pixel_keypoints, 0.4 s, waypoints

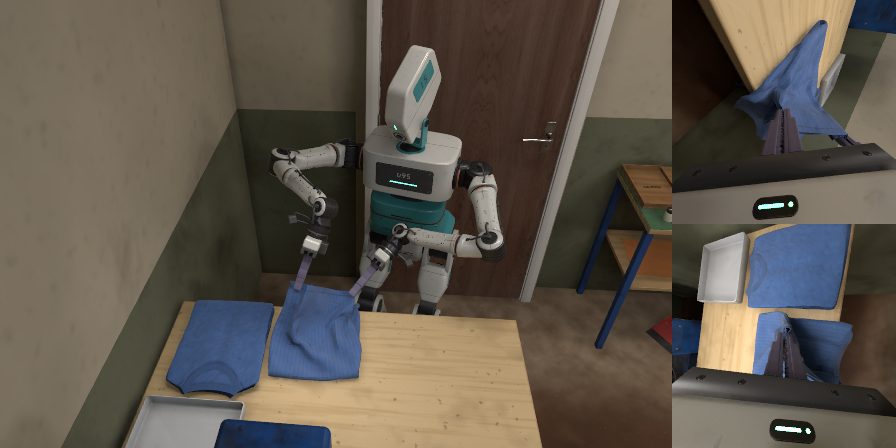R -117 190 1660, -33 92 21, 10 -19 98, 4. L 57 229 1793, -65 76 -10, -8 -20 -98, 3. Base. Camera 1387, -3 -77 -63

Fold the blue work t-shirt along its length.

R480539501467592504468590498 L544560508521599507521600501 B500500500
